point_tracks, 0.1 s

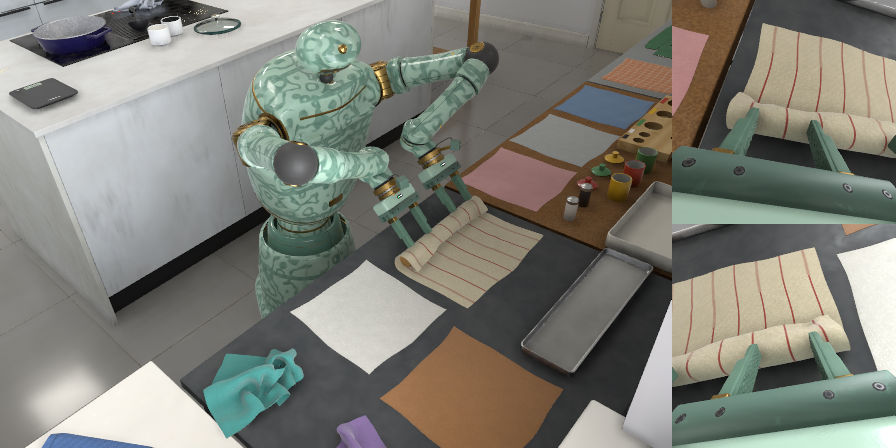R 203 28 1454, 55 84 1, -69 46 -56, 60. L 327 -59 1559, 55 84 1, -69 46 -56, 60. Base. Camera 1734, -6 -80 -60
0: (390.3, 193.8, 1.452)
1: (426.6, 226.8, 1.476)
2: (406.8, 242.1, 1.431)
10: (433.4, 162.8, 1.557)
11: (449.4, 207.4, 1.536)
12: (466.6, 194.1, 1.581)
base: (0.000, 0.000, 0.000)

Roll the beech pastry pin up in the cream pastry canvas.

0: (391.6, 195.7, 1.452)
1: (427.8, 228.6, 1.476)
2: (408.1, 244.0, 1.431)
10: (434.4, 164.6, 1.558)
11: (450.4, 209.2, 1.537)
12: (467.6, 195.9, 1.582)
